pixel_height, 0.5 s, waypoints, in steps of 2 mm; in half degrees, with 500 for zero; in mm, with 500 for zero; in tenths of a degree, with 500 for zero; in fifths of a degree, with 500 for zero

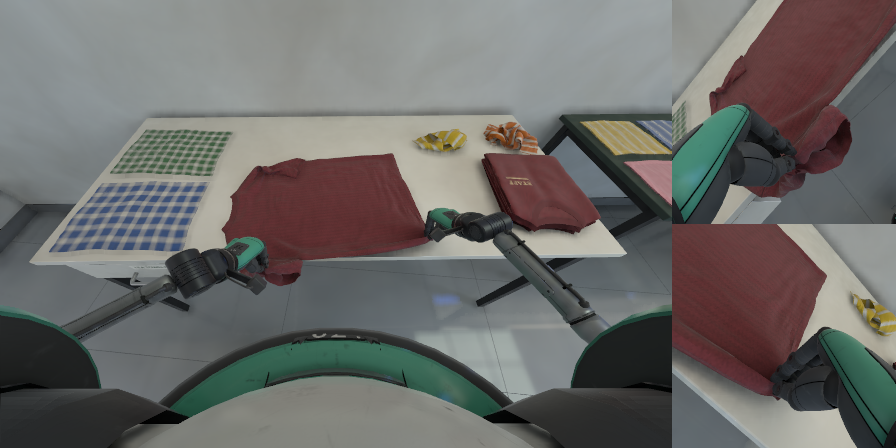R 290 592 364, 0 100 1, -22 -1 98, 0, tips 14 42 125, 22 52 126, 3 49 125, -12 47 122, -28 49 109. L -193 542 235, 0 100 0, -28 0 -96, 0, tips 15 -44 124, 22 -55 127, 3 -50 125, -12 -47 122, -28 -49 109. Base. Head 0 54. Camera 1420, 0 83 56, 100 0 0

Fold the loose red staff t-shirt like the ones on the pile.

R438239414499500500500t505535481i497478490m501492496r500501500l500501500 L268269441500506500500t506466481i497525489m502509496r500500500l500500500 B500500500
